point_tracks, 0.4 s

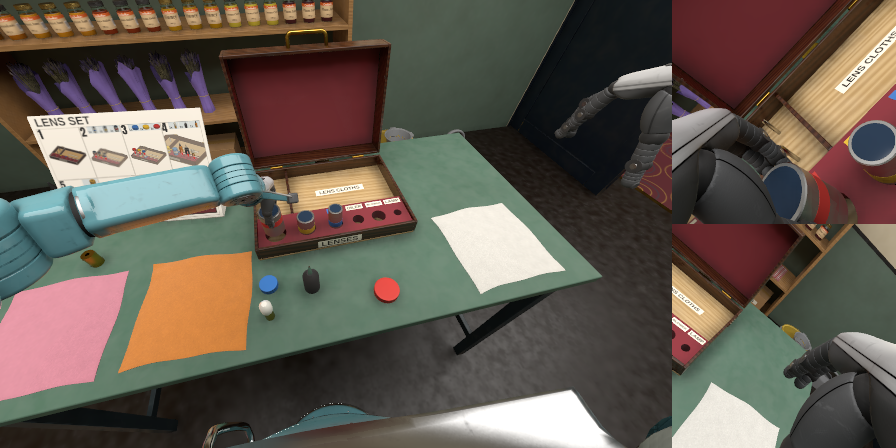R 369 -102 365, 0 64 77, -14 -76 64, 96, tips 15 -12 123, 21 106 124, 4 106 125. L -159 -25 630, 1 65 76, 14 76 -64, 46, tips 16 -16 124, 21 -77 125, 4 -78 125. Base. Head -8 50. Camera 585, 0 -64 -77
0: (682.7, 53.9, 0.273)
1: (630.9, 177.3, 0.328)
2: (566.0, 129.5, 0.402)
3: (0.015, -0.012, 0.123)
4: (0.021, 0.106, 0.124)
5: (0.004, 0.106, 0.125)
10: (258.7, 174.2, 0.538)
11: (269.8, 223.2, 0.609)
12: (270.5, 203.3, 0.651)
13: (0.016, -0.016, 0.124)
14: (0.021, -0.077, 0.125)
15: (0.004, -0.078, 0.125)
base: (0.000, 0.000, 0.000)
head: (-0.141, 0.871)

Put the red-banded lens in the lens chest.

0: (683.1, 53.9, 0.273)
1: (631.1, 177.4, 0.327)
2: (566.1, 129.5, 0.401)
10: (259.6, 176.4, 0.543)
11: (270.7, 222.5, 0.618)
12: (271.1, 206.9, 0.651)
13: (0.016, -0.039, 0.119)
14: (0.020, -0.063, 0.122)
15: (0.004, -0.068, 0.123)
